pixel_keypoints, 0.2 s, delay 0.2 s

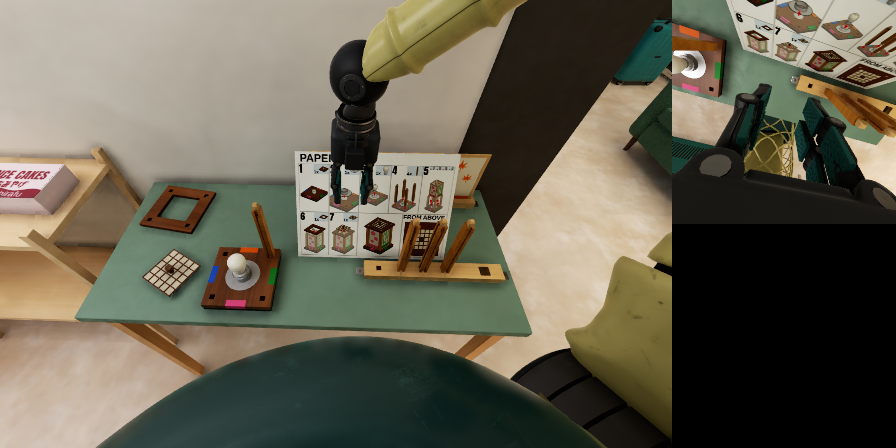R 31 -70 607, -1 62 78, 100 3 -1, 40. Base. Head -15 52. Camera 745, 0 -62 -78

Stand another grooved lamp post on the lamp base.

R574392515547462513577462512
